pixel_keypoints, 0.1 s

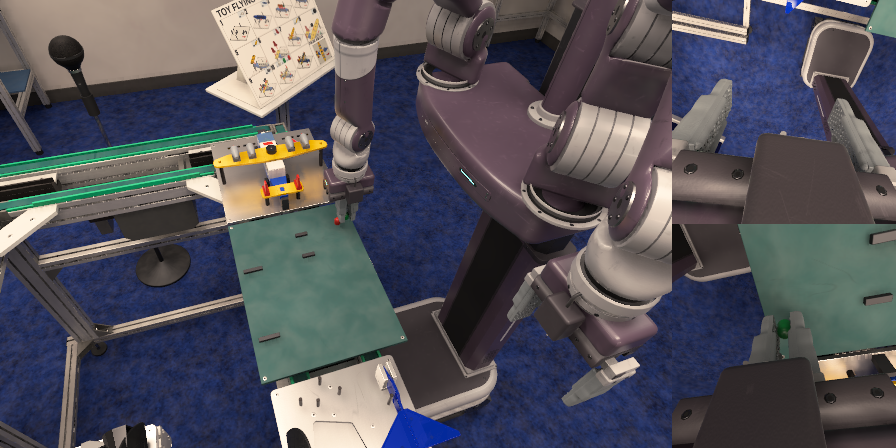R 22 -23 950, -4 66 75, -95 21 -23, 13. L 241 143 485, -3 66 75, -32 -72 62, 94. Base. Camera 1685, 3 -66 -75

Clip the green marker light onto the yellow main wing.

R508389491511451491500455493 L762601502 B500500500
